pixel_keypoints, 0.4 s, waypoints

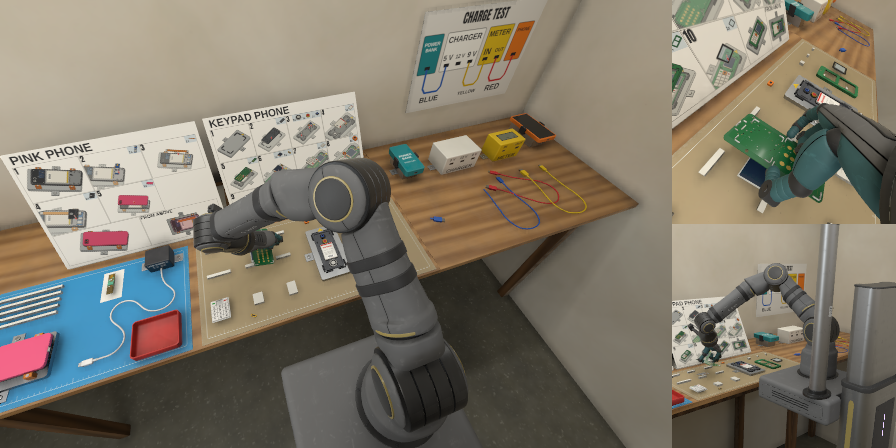R -195 59 773, -29 36 89, 92 -14 36, 27, tips 13 12 91, 13 67 92, 6 37 54. Base. Camera 692, 0 -62 -78

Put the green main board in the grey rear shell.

R462506503452531513465526503t500504499i501495499m500501500
